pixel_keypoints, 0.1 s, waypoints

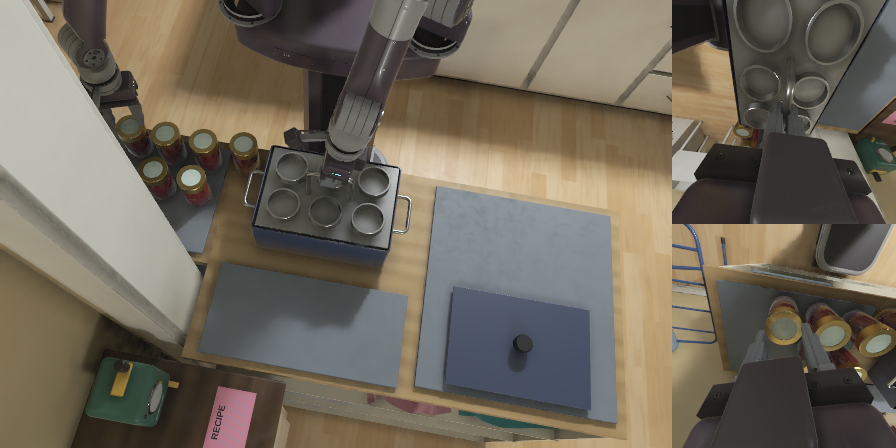R -441 -220 1110, -5 39 92, 98 -14 11, 48. L -13 -88 1003, -21 36 91, -17 90 -39, 9. Base. Camera 1080, 4 -39 -92

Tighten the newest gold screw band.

R270290499274356494306331505 L505386504491438506493424502 B501500500
